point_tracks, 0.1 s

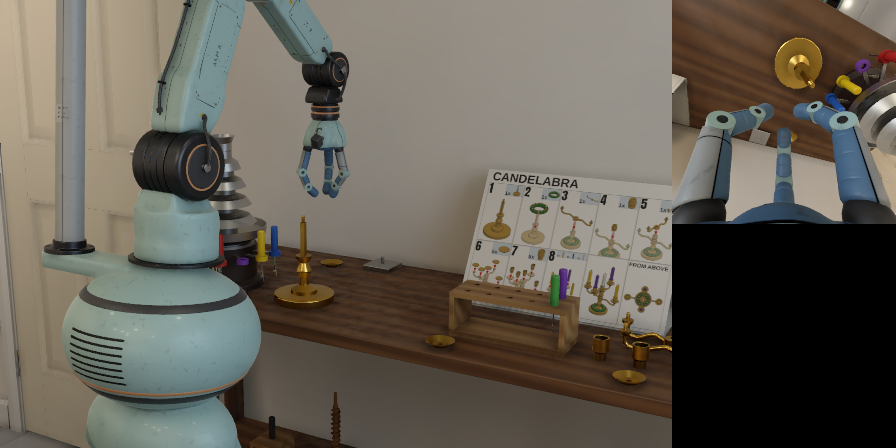R -24 -72 1945, -1 97 23, -77 -15 62, 27, tips 0 -22 146, 19 11 146, -19 11 146. Base. Camera 626, 0 -97 -24
0: (324.1, 132.0, 1.918)
1: (332.2, 190.3, 1.931)
2: (315.1, 187.3, 1.960)
3: (0.000, -0.022, 0.146)
4: (0.019, 0.011, 0.146)
5: (-0.019, 0.011, 0.146)
base: (0.000, 0.000, 0.000)

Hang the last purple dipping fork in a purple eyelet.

0: (346.1, 131.7, 1.891)
1: (354.4, 190.8, 1.903)
2: (337.3, 187.9, 1.934)
